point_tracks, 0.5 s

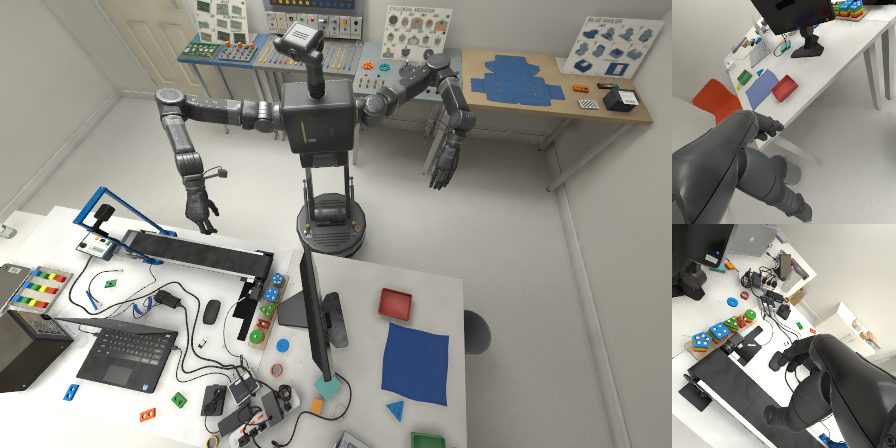R -445 -7 936, 3 47 88, 0 88 -47, 55, tips 15 12 124, 24 82 126, 6 82 125, -10 40 66, -21 39 60. L 418 -204 1070, 4 47 88, 38 -82 43, 96, tips 15 12 123, 21 -106 124, 4 -106 125, -13 -107 122, -28 -104 102. Base. Camera 1163, -3 -47 -88
0: (196.7, 203.3, 0.830)
1: (215.6, 212.2, 0.954)
2: (211.1, 230.1, 0.918)
3: (0.015, 0.012, 0.124)
4: (0.024, 0.082, 0.126)
5: (0.006, 0.082, 0.125)
6: (-0.010, 0.040, 0.066)
7: (-0.021, 0.039, 0.060)
10: (444.6, 153.7, 0.964)
11: (437.6, 164.1, 1.095)
12: (431.8, 184.6, 1.045)
13: (0.015, 0.012, 0.123)
14: (0.021, -0.106, 0.124)
15: (0.004, -0.106, 0.125)
16: (-0.013, -0.107, 0.122)
17: (-0.028, -0.104, 0.102)
base: (0.000, 0.000, 0.000)

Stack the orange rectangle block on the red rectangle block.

0: (197.2, 203.1, 0.829)
1: (215.9, 212.0, 0.953)
2: (211.4, 230.0, 0.917)
4: (0.024, 0.081, 0.126)
5: (0.006, 0.082, 0.126)
7: (-0.022, 0.039, 0.060)
10: (445.1, 153.6, 0.965)
11: (438.0, 164.1, 1.095)
12: (432.2, 184.6, 1.045)
base: (0.003, -0.054, 0.069)
